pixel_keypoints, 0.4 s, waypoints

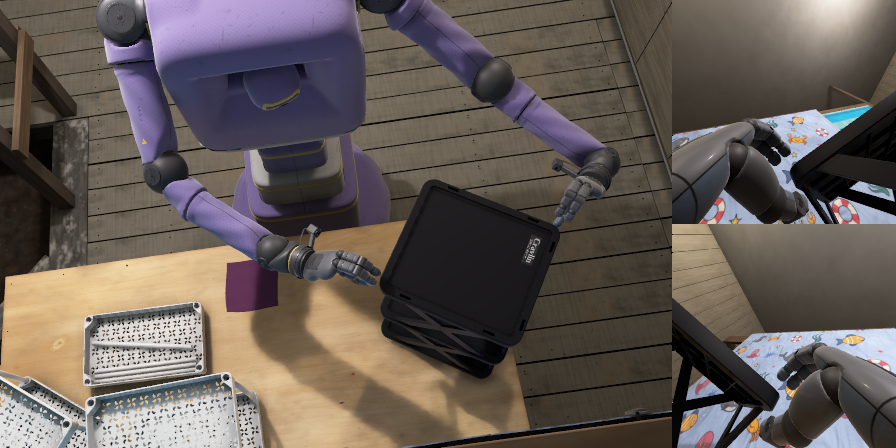R 58 102 1286, 88 47 7, 21 -24 -95, 47, tips 17 9 106, 26 71 107, 7 71 107. L 435 -13 1311, -54 83 -14, 13 25 96, 47, tips 17 -9 106, 26 -72 106, 7 -72 106. Camera 1628, -7 -36 -93

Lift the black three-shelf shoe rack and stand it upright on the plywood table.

R490543496542590490550585502t500514499i500490499m500494500 L745431495712512489717503501t500486499i500510499m500506500
